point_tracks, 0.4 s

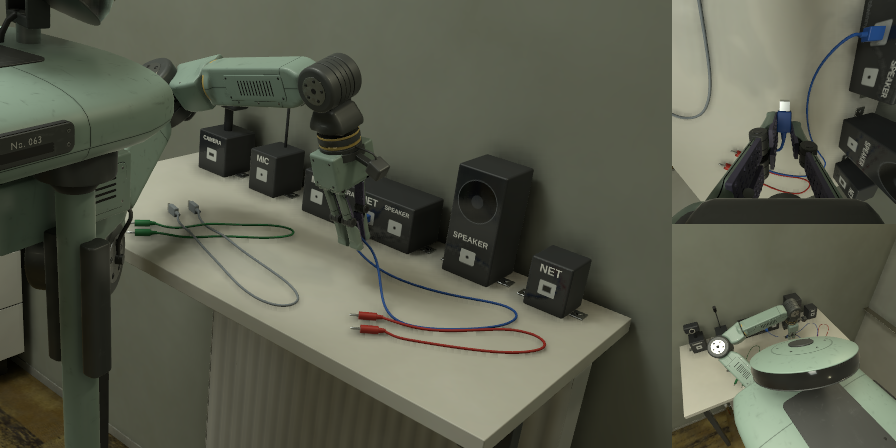R 31 13 1306, 16 87 47, 71 -44 56, 16. Base. Camera 592, 11 -92 -38
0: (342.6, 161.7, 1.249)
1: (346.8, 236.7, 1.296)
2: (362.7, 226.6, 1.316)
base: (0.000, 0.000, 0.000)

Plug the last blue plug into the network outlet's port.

0: (395.1, 178.9, 1.216)
1: (405.2, 252.6, 1.267)
2: (422.8, 246.2, 1.270)
